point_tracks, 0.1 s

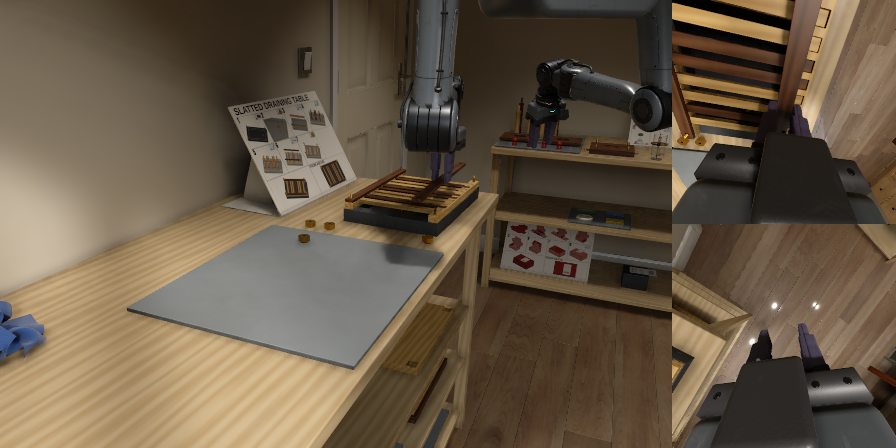R 590 -241 1710, 6 77 63, 93 -27 24, 40. L 259 -117 1449, 0 94 35, 89 16 -43, 21. Base. Camera 469, 0 -95 -32
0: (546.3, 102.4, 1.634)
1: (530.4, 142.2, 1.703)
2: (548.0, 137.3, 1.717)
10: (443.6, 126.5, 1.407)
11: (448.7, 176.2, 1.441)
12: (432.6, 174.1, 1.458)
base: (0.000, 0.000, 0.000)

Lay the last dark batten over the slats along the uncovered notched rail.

0: (546.3, 102.3, 1.634)
1: (530.3, 142.1, 1.703)
2: (548.0, 137.3, 1.717)
10: (455.9, 127.1, 1.429)
11: (456.6, 175.6, 1.466)
12: (448.8, 174.7, 1.475)
